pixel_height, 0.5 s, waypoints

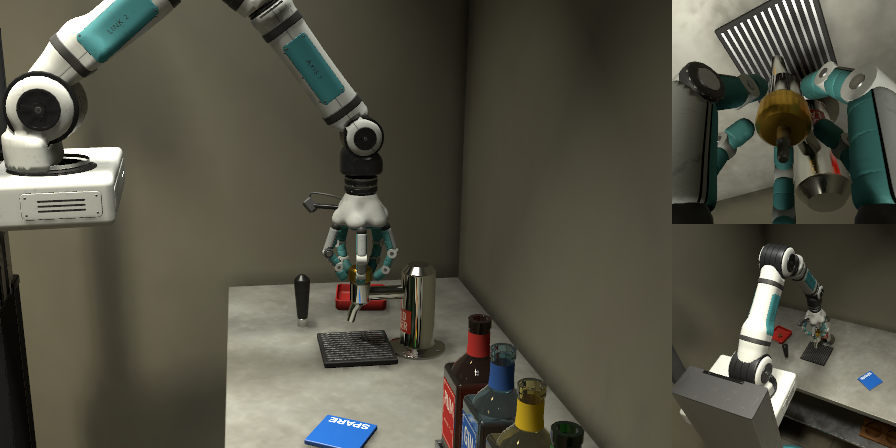R 44 464 1398, 0 100 0, 95 0 32, 51, tips 0 -33 147, 32 -11 146, 20 27 146, -20 27 146, -32 -11 146. Camera 623, 0 26 97, 100 0 0

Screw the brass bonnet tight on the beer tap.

R359270159500503499486t500509500i492502500m497495500r505493500l507502500
